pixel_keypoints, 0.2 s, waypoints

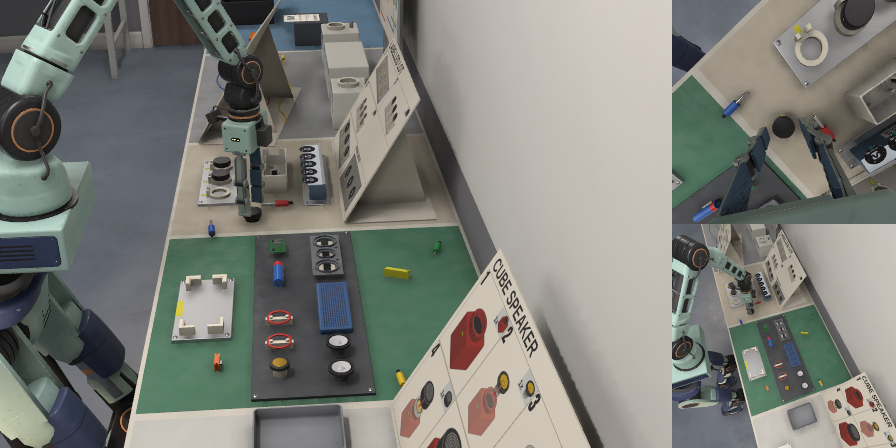R -175 -51 1930, 3 88 47, 32 -45 83, 53. Base. Camera 894, -2 -88 -47

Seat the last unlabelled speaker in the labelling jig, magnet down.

R411390502 B500500500
